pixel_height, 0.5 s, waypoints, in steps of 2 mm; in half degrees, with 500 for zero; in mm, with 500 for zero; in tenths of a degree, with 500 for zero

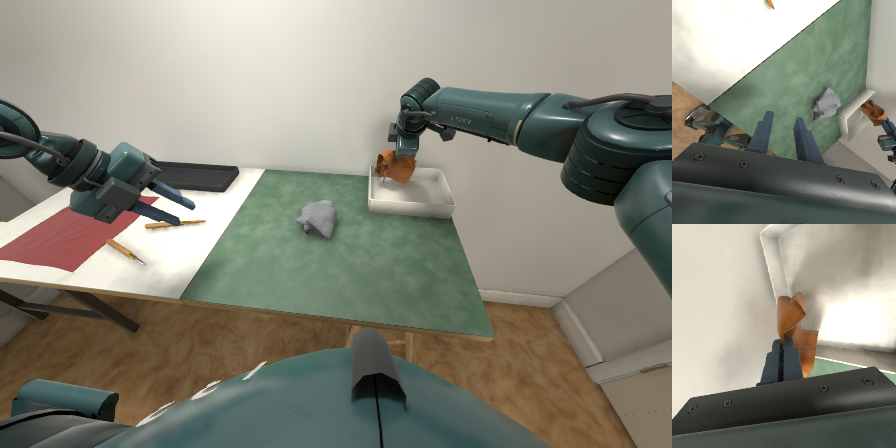R 183 298 604, 9 80 60, -10 60 -79, 4. L -289 272 314, 40 86 32, 68 -51 53, 30. Base. Camera 1175, 0 70 72, 100 0 0

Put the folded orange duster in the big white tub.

R395180402493500501496 L179210451 B500500500
